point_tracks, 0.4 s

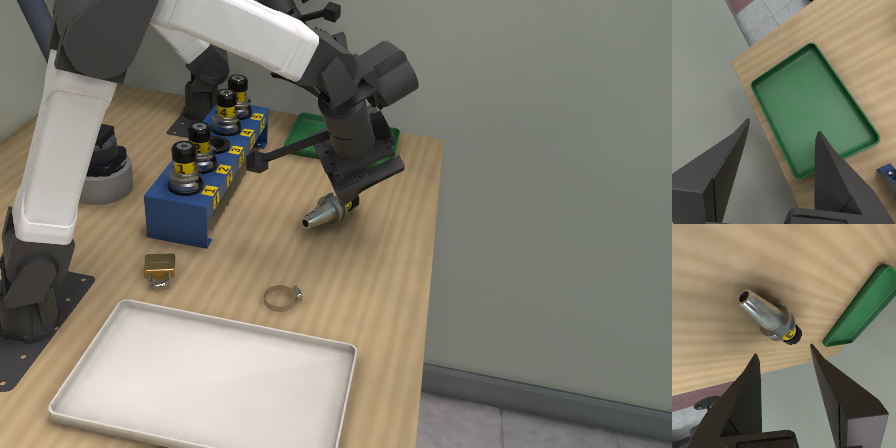R 0 -58 963, 18 39 91, -37 -83 42, 58. L -2 -259 1192, 50 79 36, -73 60 -32, 75. Camera 585, 10 -81 -58
0: (318.6, 143.0, 0.854)
1: (344.7, 205.1, 0.946)
2: (325.2, 162.6, 0.979)
10: (299.6, 21.7, 1.149)
11: (314.4, 95.1, 1.177)
12: (352.4, 67.2, 1.207)

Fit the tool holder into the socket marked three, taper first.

0: (329.8, 130.3, 0.879)
1: (355.7, 197.3, 0.963)
2: (325.9, 164.3, 1.000)
